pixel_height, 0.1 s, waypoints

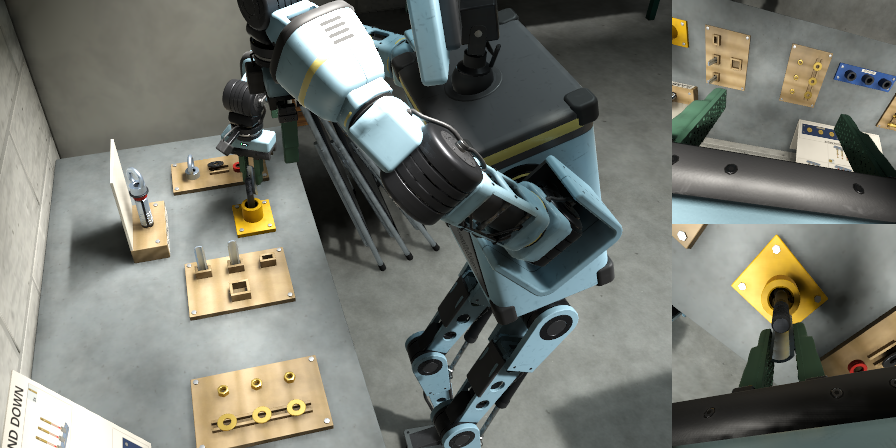R -218 995 1289, -2 100 -1, -96 -2 29, 20. L -93 595 880, 0 100 1, 22 1 -98, 110. Base. Camera 1109, -2 66 75, 100 3 0

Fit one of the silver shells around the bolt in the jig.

R251185092502502499495 L284130515500500500500 B500500500
